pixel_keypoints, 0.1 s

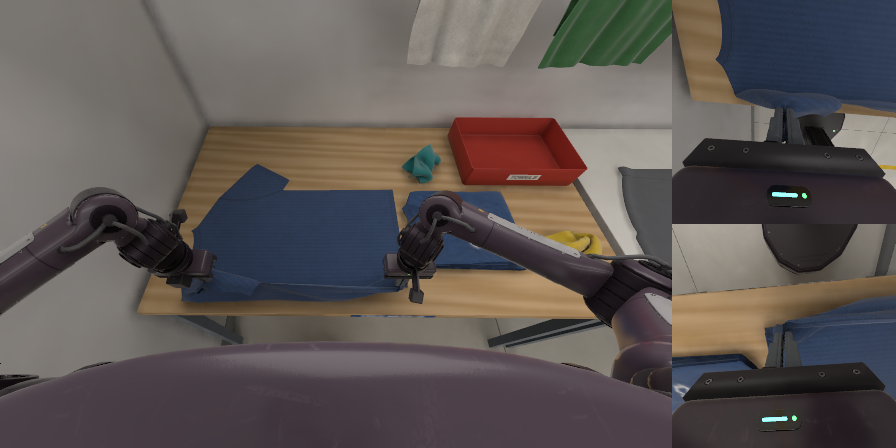R 169 150 699, 0 54 84, -100 -1 0, 3. L -311 125 628, 0 45 90, 100 0 0, 4. Base. Head 0 58. Camera 765, 0 -53 -85

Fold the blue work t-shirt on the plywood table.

R572542518565574511559574511 L347531528376558523369558523 B500500500
